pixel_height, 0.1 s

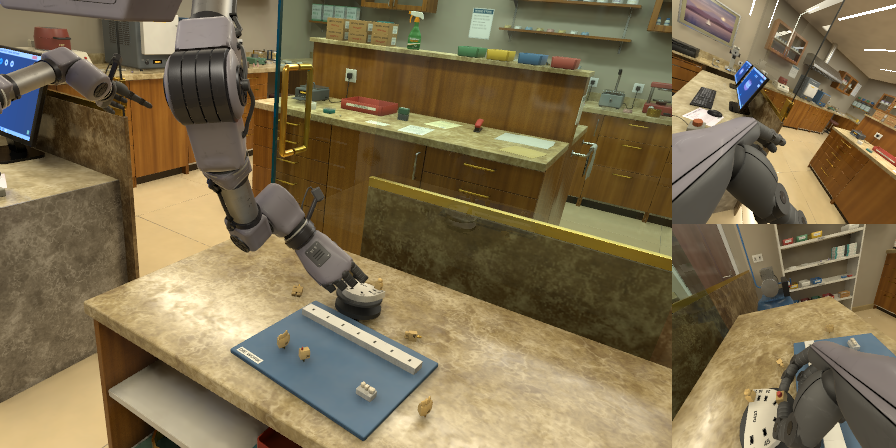R 78 485 883, 47 72 51, 60 15 -78, 3, tips 14 33 109, 22 57 110, 5 44 66, -12 42 58, -28 39 53. L -541 270 1413, 54 47 70, 78 3 -62, 96, tips 15 12 123, 26 -105 124, 5 -106 125, -16 -106 122, -40 -102 103. Base. Camera 580, 3 39 92, 100 -9 0

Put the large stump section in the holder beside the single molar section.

R351279088500500500497t501504499i500496498m500500500r500499499 L135100310 B500500500
